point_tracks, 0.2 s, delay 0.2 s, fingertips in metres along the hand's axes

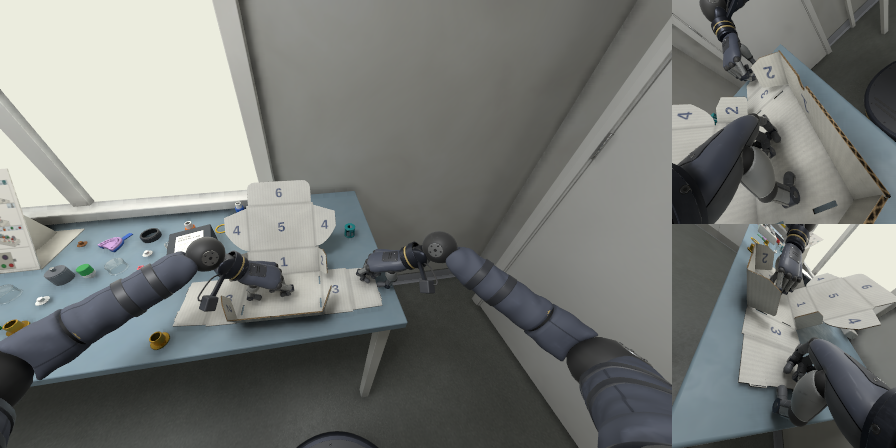R 104 172 643, -15 72 67, -95 -29 11, 9, tips 16 29 108, 18 63 108, 7 43 75, -10 40 66, -21 39 59. L -175 202 616, -3 70 71, -99 9 -12, 31, tips 16 -14 107, 16 -77 107, 6 -43 74, -10 -40 66, -22 -39 60. Base. Camera 551, 0 -76 -65
0: (383.4, 257.1, 0.563)
1: (376.1, 284.7, 0.642)
2: (366.3, 281.4, 0.645)
3 thumb: (0.016, 0.029, 0.108)
4 index: (0.018, 0.063, 0.108)
5 middle: (0.007, 0.043, 0.075)
6 ring: (-0.010, 0.040, 0.066)
7 little: (-0.021, 0.039, 0.059)
10: (262.6, 272.8, 0.530)
11: (261.9, 297.8, 0.612)
12: (281.0, 295.4, 0.619)
13 thumb: (0.016, -0.014, 0.107)
14 index: (0.016, -0.077, 0.107)
15 middle: (0.006, -0.043, 0.074)
16 ring: (-0.010, -0.040, 0.066)
17 little: (-0.022, -0.039, 0.060)
base: (0.000, 0.000, 0.000)

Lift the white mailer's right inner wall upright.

0: (370.1, 244.6, 0.535)
1: (365.1, 275.3, 0.613)
2: (357.9, 273.7, 0.615)
3 thumb: (0.019, 0.033, 0.105)
6 ring: (-0.010, 0.041, 0.066)
10: (263.2, 278.0, 0.544)
11: (259.8, 302.8, 0.623)
12: (282.7, 300.1, 0.631)
13 thumb: (0.018, -0.008, 0.106)
14 index: (0.014, -0.090, 0.112)
15 middle: (0.005, -0.043, 0.074)
17 little: (-0.021, -0.039, 0.060)
